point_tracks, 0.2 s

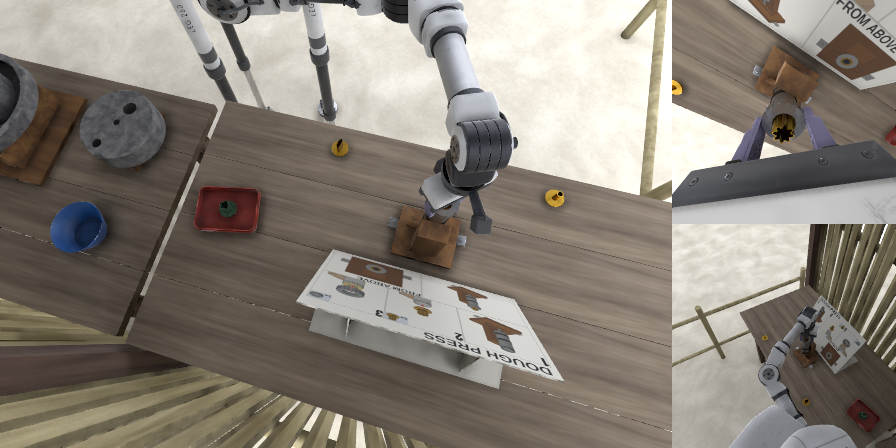R 203 -40 725, 5 28 96, -89 44 -8, 52. Base. Camera 901, -6 -28 -96
0: (460.0, 176.4, 0.610)
1: (460.5, 193.3, 0.728)
2: (426.6, 210.3, 0.722)
base: (0.000, 0.000, 0.000)

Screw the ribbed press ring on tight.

0: (459.9, 177.5, 0.610)
1: (458.4, 195.6, 0.727)
2: (428.7, 209.7, 0.723)
